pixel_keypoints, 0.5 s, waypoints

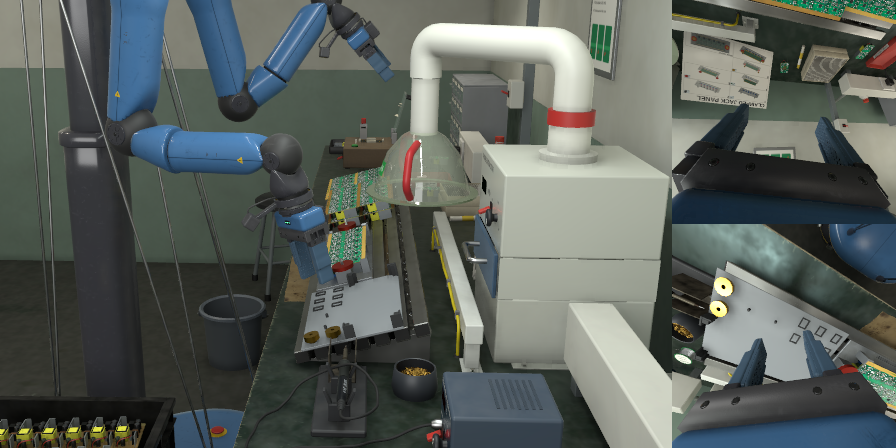R -36 88 1432, 26 93 27, -55 -9 83, 53. L 121 -380 1951, 64 68 34, -2 -43 90, 94. Base. Camera 608, 0 -96 -28

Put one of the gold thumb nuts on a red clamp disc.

R448524431466635426469610436 L517212500 B500500500
